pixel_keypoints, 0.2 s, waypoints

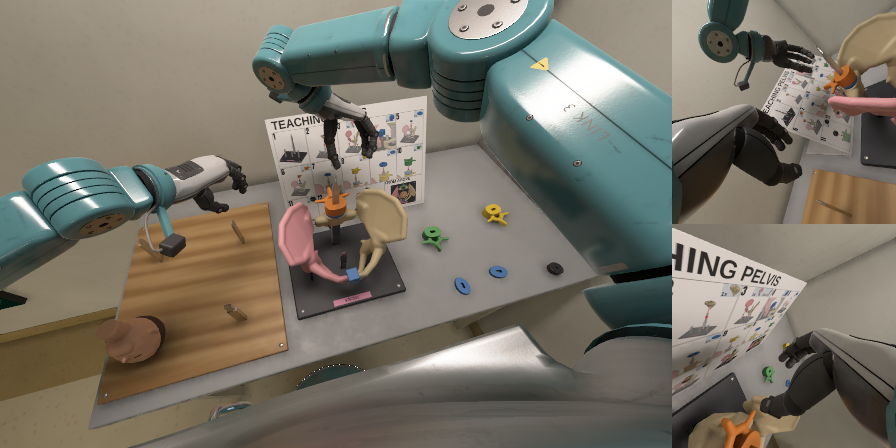R 35 -147 526, 19 80 57, 87 -41 28, 61, tips 15 9 125, 24 85 125, 6 85 126. L -206 -54 472, 2 28 96, -50 84 -23, 32, tips 15 -23 125, 23 -70 126, 7 -70 125. Base. Head -15 55. Camera 576, 0 -57 -82

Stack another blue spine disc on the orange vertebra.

R515289491510392493539368509t500499500i500500500m500500500 L359411500388472502401444499t500500500i500500500m500499500 B500500500
